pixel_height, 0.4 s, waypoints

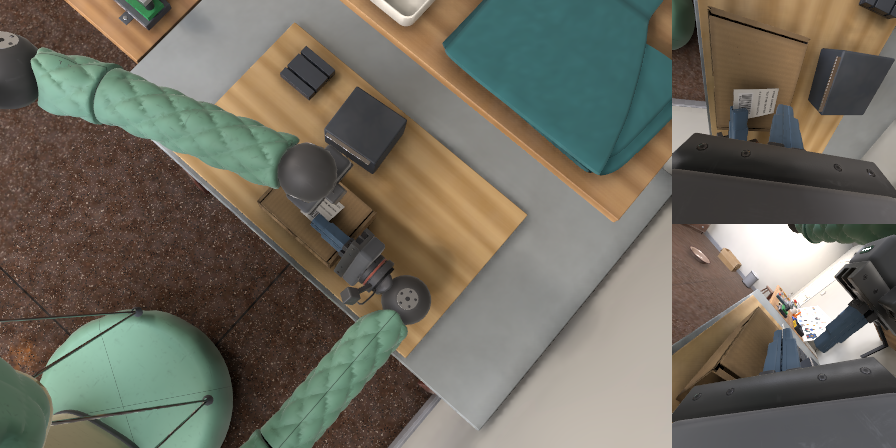R -33 1208 243, -74 0 67, 29 -91 31, 0. L -16 1172 304, 14 98 16, 65 -21 73, 0. Base. Camera 1314, 0 98 20, 100 0 0

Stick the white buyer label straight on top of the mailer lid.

R319224094500499499499 L331199087 B500500500
